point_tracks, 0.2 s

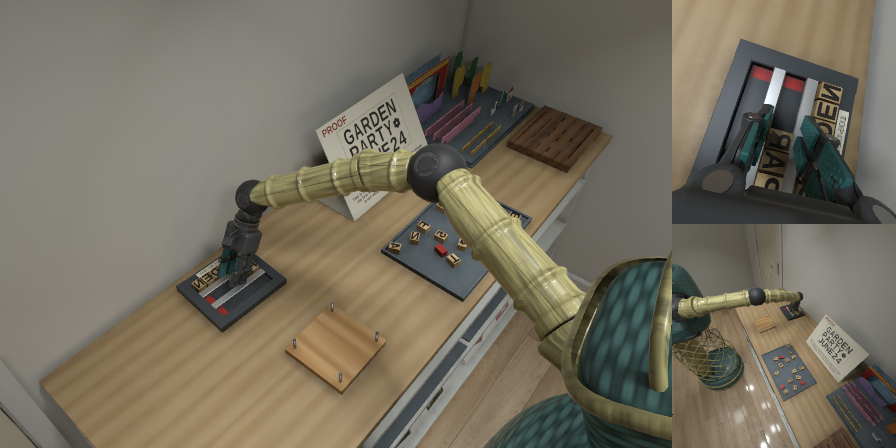R -272 132 1419, -30 86 42, -73 -49 48, 38. Base. Camera 1149, 1 -71 -71
0: (242.0, 234.6, 1.368)
1: (238.7, 279.3, 1.405)
2: (224.6, 267.5, 1.433)
base: (0.000, 0.000, 0.000)

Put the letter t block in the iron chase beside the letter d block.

0: (242.7, 231.1, 1.359)
1: (239.4, 276.1, 1.396)
2: (225.2, 264.3, 1.424)
